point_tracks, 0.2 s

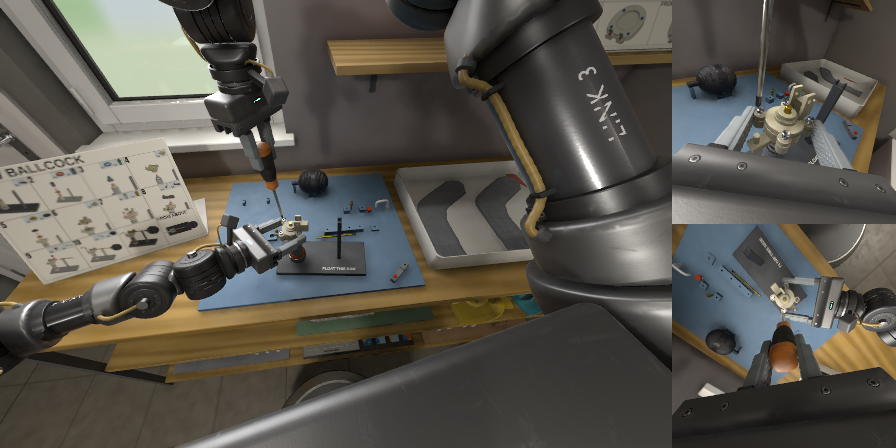R -137 -125 424, 3 65 76, -46 69 -56, 28. L -112 16 553, 70 -38 61, 70 54 -47, 72. Base. Head -16 50. Camera 1397, 0 -65 -76
0: (240.6, 86.7, 0.333)
1: (270.7, 150.6, 0.438)
2: (254.3, 163.9, 0.411)
10: (243.9, 251.7, 0.480)
11: (301.6, 240.3, 0.532)
12: (279.0, 219.6, 0.575)
base: (0.000, 0.000, 0.000)
head: (-0.280, 0.865)

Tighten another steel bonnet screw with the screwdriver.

0: (241.0, 85.0, 0.331)
1: (263.7, 153.0, 0.429)
2: (261.2, 159.2, 0.416)
10: (243.8, 251.8, 0.481)
11: (300.0, 239.5, 0.535)
12: (280.0, 221.0, 0.573)
